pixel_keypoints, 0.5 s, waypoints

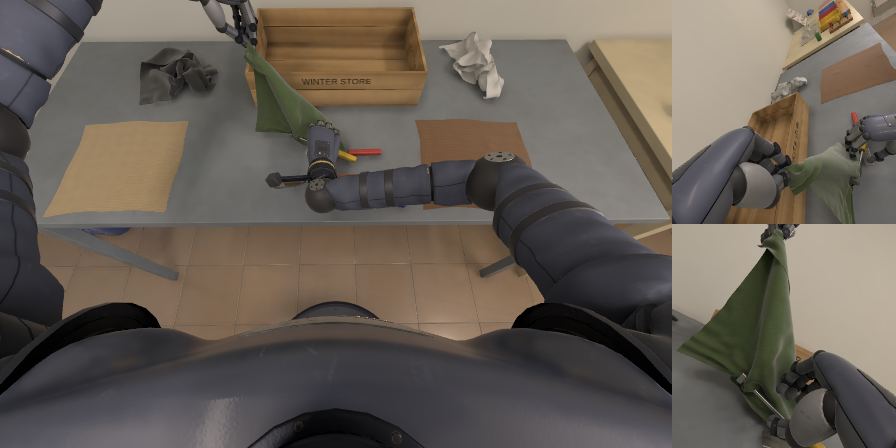R -59 -215 693, -15 -29 95, 12 -95 -27, 26, tips 15 26 125, 21 68 125, 4 67 126, -13 68 122, -27 70 109. L -182 -358 524, 13 35 93, -88 47 -6, 0, tips 15 -54 118, 23 -57 125, 4 -48 122, -12 -50 122, -28 -52 110. Base. Head 0 66. Camera 596, 0 -41 -91

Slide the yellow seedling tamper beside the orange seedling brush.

R480379520476393518477362515t500500499i500500500m500501500r500500500l500500500 L375130498t505478485i497522489m500502498r500500500l500500500 B500500500
